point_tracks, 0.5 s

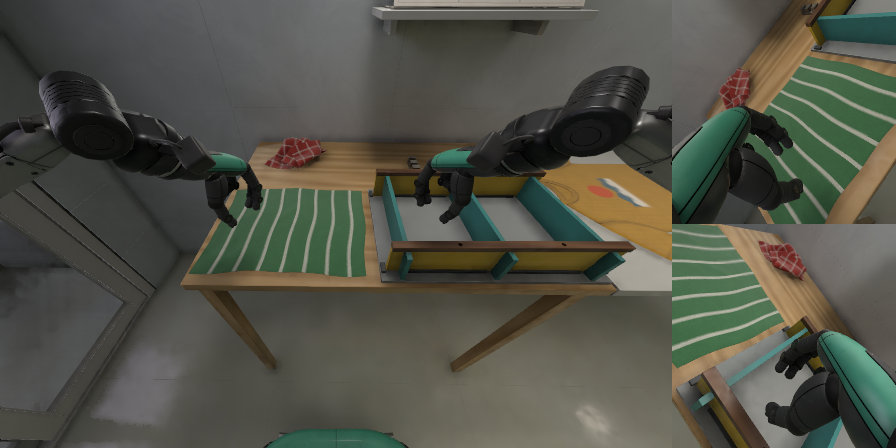R 178 -30 405, -1 69 72, -43 -65 63, 36, tips 15 21 124, 24 72 125, 7 72 125, -10 40 66, -22 39 59. L -171 -24 408, 0 71 70, -43 64 -64, 37, tips 15 -21 125, 23 -73 126, 6 -72 125, -10 -40 66, -21 -39 60. Base. Head 0 31. Camera 1199, 0 -70 -71
0: (461.0, 143.4, 0.319)
1: (444.9, 216.2, 0.388)
2: (423.2, 197.4, 0.423)
3: (0.015, 0.021, 0.124)
4: (0.024, 0.072, 0.125)
5: (0.007, 0.072, 0.125)
6: (-0.010, 0.040, 0.066)
7: (-0.022, 0.039, 0.059)
10: (216.2, 147.6, 0.323)
11: (229.8, 219.8, 0.389)
12: (251.5, 201.0, 0.426)
13: (0.015, -0.021, 0.125)
14: (0.023, -0.073, 0.126)
15: (0.006, -0.072, 0.125)
16: (-0.010, -0.040, 0.066)
17: (-0.021, -0.039, 0.060)
base: (0.000, 0.000, 0.000)
head: (0.001, 0.549)

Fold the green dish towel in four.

0: (461.3, 143.5, 0.319)
1: (445.0, 216.2, 0.388)
2: (423.4, 197.5, 0.423)
6: (-0.010, 0.041, 0.065)
7: (-0.021, 0.039, 0.059)
10: (216.4, 147.6, 0.323)
11: (229.9, 219.9, 0.389)
12: (251.7, 201.0, 0.426)
13: (0.014, -0.020, 0.125)
15: (0.006, -0.073, 0.126)
base: (0.004, 0.104, 0.003)
head: (0.000, 0.547)
